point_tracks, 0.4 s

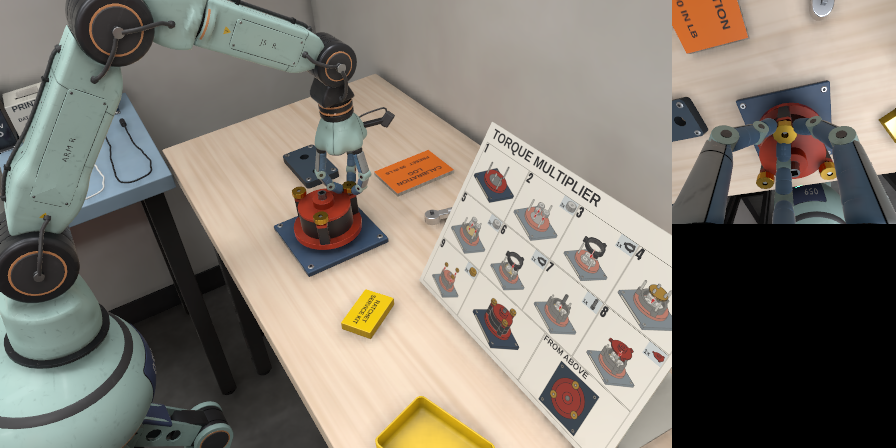R 23 -76 1206, 14 78 61, -27 63 -73, 21, tips 0 -18 146, 16 11 146, -16 9 146. Base. Camera 791, -14 -77 -62
0: (338.5, 127.7, 1.132)
1: (350.1, 176.6, 1.221)
2: (344.7, 189.3, 1.191)
3: (0.000, -0.018, 0.146)
4: (0.016, 0.011, 0.146)
5: (-0.016, 0.009, 0.146)
base: (0.000, 0.000, 0.000)

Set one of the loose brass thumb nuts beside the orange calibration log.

0: (338.5, 127.7, 1.132)
1: (342.8, 180.5, 1.214)
2: (351.8, 185.4, 1.197)
3: (0.000, 0.005, 0.133)
4: (-0.011, -0.007, 0.127)
5: (0.011, -0.005, 0.127)
